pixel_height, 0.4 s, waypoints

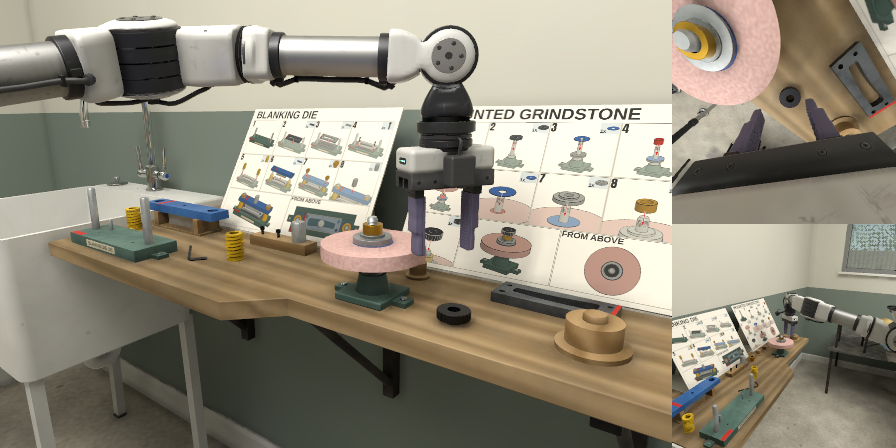R 132 175 615, 1 100 0, 96 0 29, 58. Base. Camera 277, 0 23 97, 100 2 0

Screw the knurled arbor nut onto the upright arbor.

R455287044500490500500 B500500500
